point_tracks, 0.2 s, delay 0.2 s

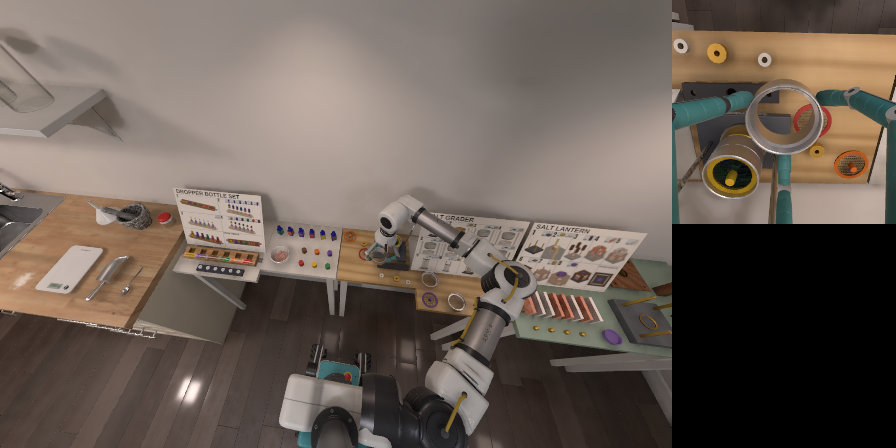R 191 138 991, 0 56 83, -81 -49 33, 71, tips 0 -41 199, 36 21 200, -36 21 199. Base. Camera 1878, 0 -57 -82
0: (382.9, 241.0, 0.892)
1: (387.3, 259.9, 0.976)
2: (369.4, 248.9, 1.006)
3: (0.000, -0.041, 0.199)
4: (0.036, 0.021, 0.200)
5: (-0.036, 0.021, 0.199)
base: (0.000, 0.000, 0.000)

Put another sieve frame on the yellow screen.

0: (399.3, 226.3, 0.895)
1: (400.4, 246.0, 0.980)
2: (385.6, 236.7, 1.007)
3: (0.000, -0.030, 0.197)
4: (0.020, 0.011, 0.197)
5: (-0.021, 0.011, 0.196)
